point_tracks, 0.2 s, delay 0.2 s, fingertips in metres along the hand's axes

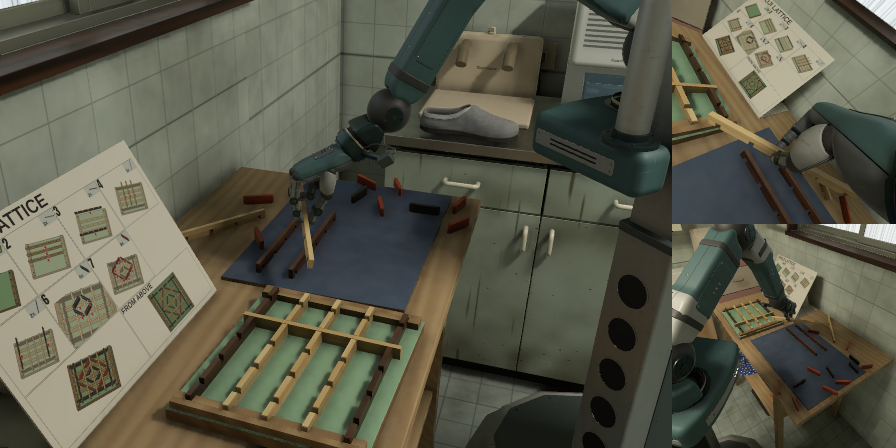R -54 -13 1231, -17 91 38, -98 -11 -18, 0, tips 15 38 124, 16 56 125, 7 44 63. Base. Camera 662, 1 -89 -45
0: (315.8, 151.6, 1.186)
1: (310.3, 216.2, 1.233)
2: (299.3, 214.9, 1.230)
3 thumb: (0.015, 0.038, 0.124)
4 index: (0.016, 0.056, 0.125)
5 middle: (0.007, 0.044, 0.063)
base: (0.000, 0.000, 0.000)

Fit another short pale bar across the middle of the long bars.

0: (327.6, 161.1, 1.122)
1: (316.3, 224.3, 1.182)
2: (305.5, 224.1, 1.173)
3 thumb: (0.016, 0.048, 0.121)
4 index: (0.018, 0.047, 0.121)
5 middle: (0.007, 0.045, 0.063)
